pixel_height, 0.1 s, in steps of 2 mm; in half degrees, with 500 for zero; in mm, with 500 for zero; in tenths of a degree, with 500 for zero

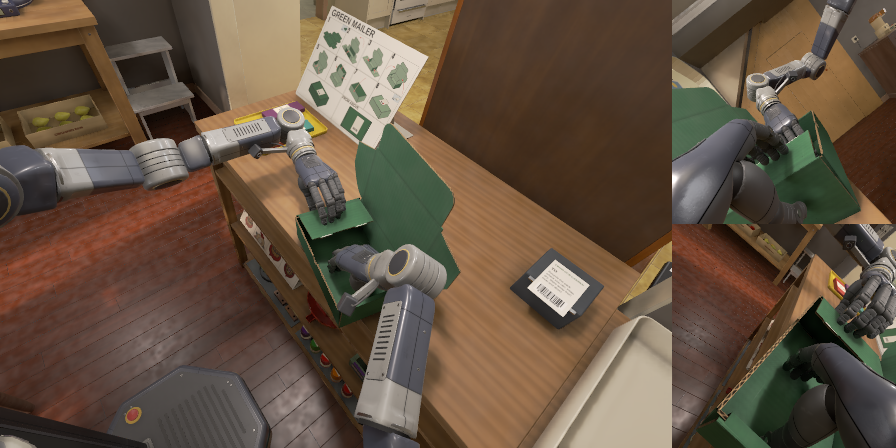R 69 608 327, 0 100 1, -58 -1 82, 82, tips 16 -1 125, 21 98 125, 4 93 125, -13 99 122, -28 99 105. L 4 553 472, 28 78 -56, -35 62 70, 60, tips 15 -9 124, 21 -84 125, 5 -84 125, -12 -85 121, -28 -87 109. Base. Camera 1485, 6 77 63, 100 -7 0

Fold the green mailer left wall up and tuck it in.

R346287432500500501485t503506500i500500500m499504501r500500500 L320215466501500500499t500500500i500500500m499501500r500500500 B500500500
